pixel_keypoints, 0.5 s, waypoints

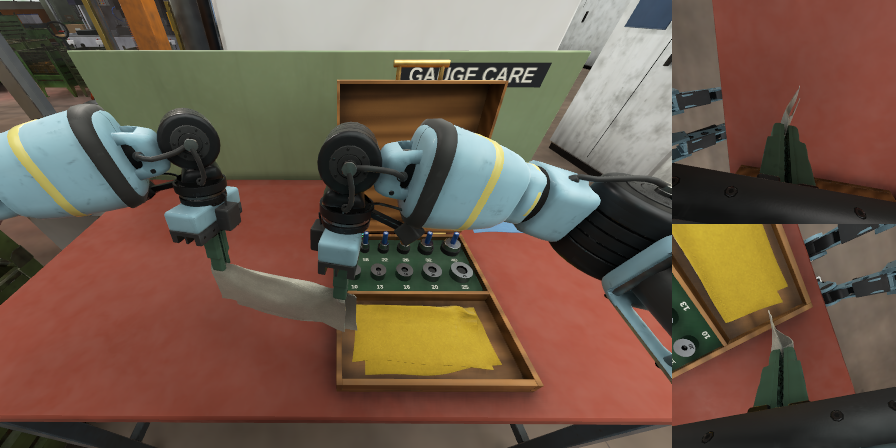R 8 102 392, -4 86 50, -20 49 -85, 2. L -202 66 435, -3 87 50, 19 -49 85, 3. Base. Head 0 41. Camera 517, 0 -75 -66

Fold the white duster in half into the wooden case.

R565525399553624402554638407 L400494371417587391411605371 B500500500 E501500
